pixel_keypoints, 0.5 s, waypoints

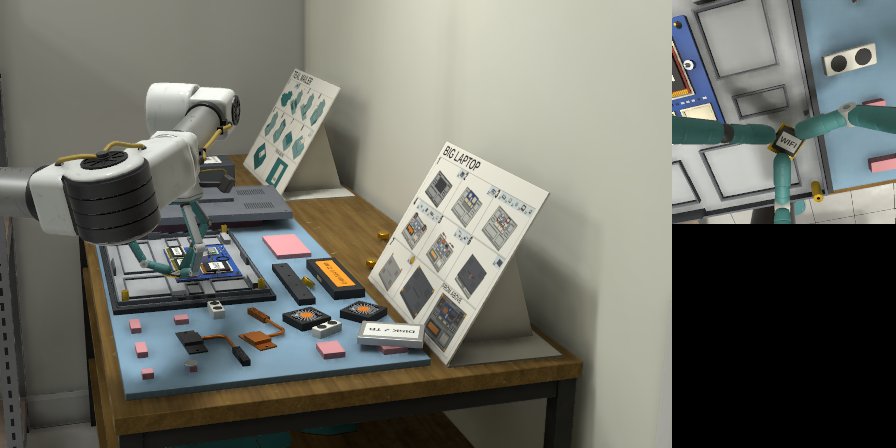R -256 101 1561, -1 97 26, -45 23 -87, 21, tips 0 -15 166, 17 8 167, -16 8 167. Base. Camera 553, 1 -96 -27

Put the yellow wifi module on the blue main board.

R347467546349565542350573549t500500500i495499498m505499498 B500500500
